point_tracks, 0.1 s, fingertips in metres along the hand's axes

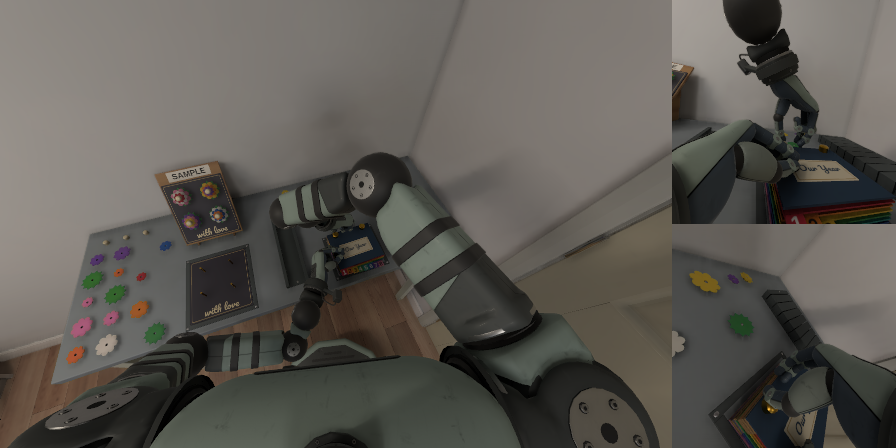R 11 17 725, 0 52 86, 88 -41 25, 19, tips 19 27 102, 20 59 105, 5 59 105, -8 34 56. L 13 83 685, 73 -29 62, 50 85 -19, 0, tips 13 -34 105, 20 -41 105, 5 -39 103, -9 -35 50. Base. Head -6 57. Camera 685, 0 -54 -84
0: (339.2, 205.9, 0.622)
1: (333.1, 231.0, 0.720)
2: (344.1, 225.7, 0.730)
3 thumb: (0.019, 0.027, 0.102)
4 index: (0.020, 0.059, 0.105)
5 middle: (0.005, 0.059, 0.105)
6 ring: (-0.008, 0.034, 0.056)
10: (306.6, 267.9, 0.610)
11: (341.2, 254.2, 0.683)
12: (337.7, 248.2, 0.686)
13 thumb: (0.013, -0.034, 0.105)
14 index: (0.020, -0.041, 0.105)
15 middle: (0.005, -0.039, 0.103)
16 ring: (-0.009, -0.035, 0.050)
base: (0.000, 0.000, 0.000)
head: (-0.101, 1.002)

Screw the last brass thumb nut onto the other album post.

0: (337.4, 208.7, 0.622)
1: (327.3, 236.1, 0.714)
2: (346.1, 226.9, 0.732)
3 thumb: (-0.002, -0.002, 0.101)
5 middle: (0.005, 0.059, 0.106)
6 ring: (-0.008, 0.034, 0.055)
10: (307.0, 268.2, 0.615)
11: (341.1, 254.9, 0.689)
12: (337.7, 248.9, 0.693)
13 thumb: (0.013, -0.038, 0.103)
14 index: (0.020, -0.040, 0.105)
15 middle: (0.004, -0.041, 0.104)
